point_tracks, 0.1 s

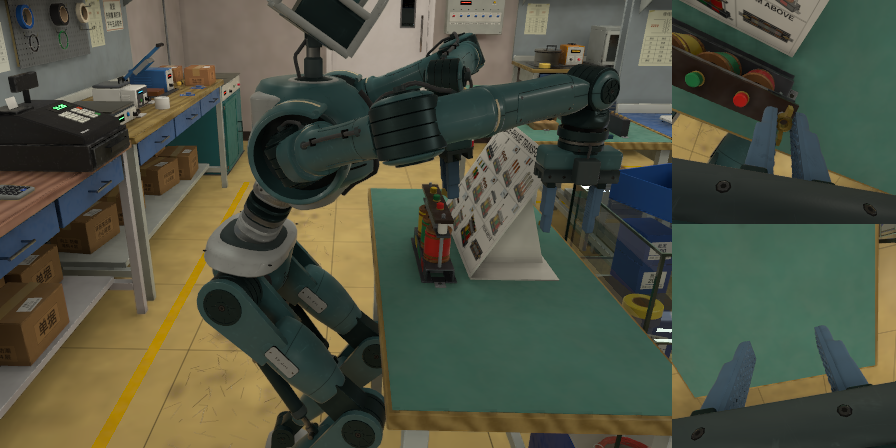R 360 0 883, -1 93 37, 100 2 -2, 55. L 215 -64 1062, 13 91 40, 19 37 -91, 14. Base. Camera 525, 0 -93 -37
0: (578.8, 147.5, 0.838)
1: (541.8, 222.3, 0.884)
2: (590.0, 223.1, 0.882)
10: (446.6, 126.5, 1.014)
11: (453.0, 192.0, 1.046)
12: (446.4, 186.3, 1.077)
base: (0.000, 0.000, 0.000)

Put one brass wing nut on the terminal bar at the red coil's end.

0: (578.6, 147.3, 0.839)
1: (541.7, 222.2, 0.884)
2: (590.0, 222.9, 0.882)
10: (446.6, 127.2, 1.013)
11: (452.5, 192.2, 1.048)
12: (447.0, 187.5, 1.073)
